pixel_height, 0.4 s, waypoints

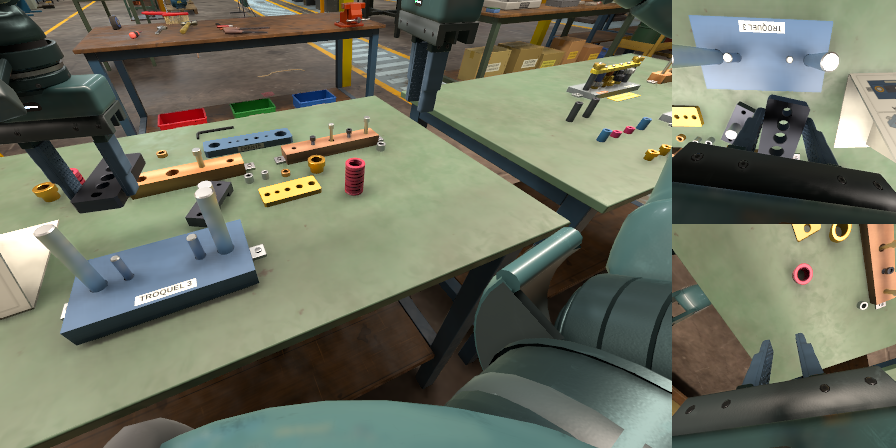R 118 143 415, 1 100 0, -21 0 98, 32. L -291 209 291, 0 100 -1, -97 0 -22, 50. Base. Head -32 43. Camera 333, 0 68 73, 100 0 0

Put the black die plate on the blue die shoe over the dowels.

R419096190 L090187144500568500489 B500500500
